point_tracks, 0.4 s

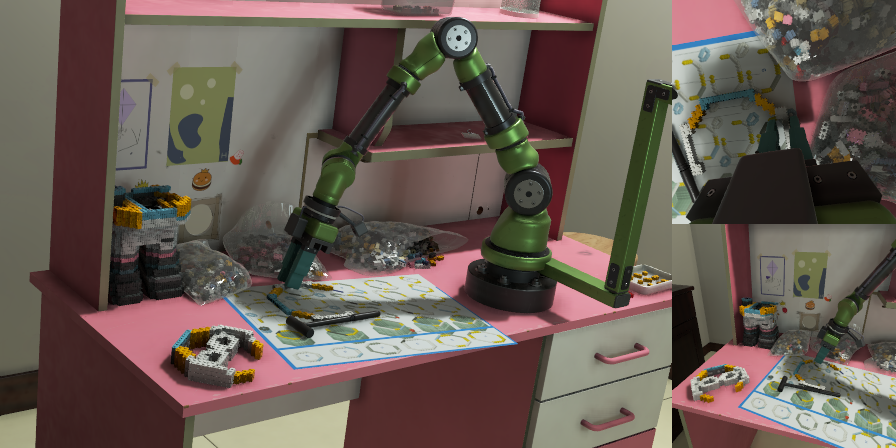R -83 99 2035, -40 91 12, -50 -33 81, 18. Camera 744, 12 -94 -31
0: (315.6, 217.7, 2.021)
1: (294.0, 281.6, 2.019)
2: (284.3, 273.9, 2.050)

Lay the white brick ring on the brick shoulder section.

0: (315.7, 215.9, 2.019)
1: (291.7, 278.0, 2.025)
2: (286.6, 274.0, 2.041)
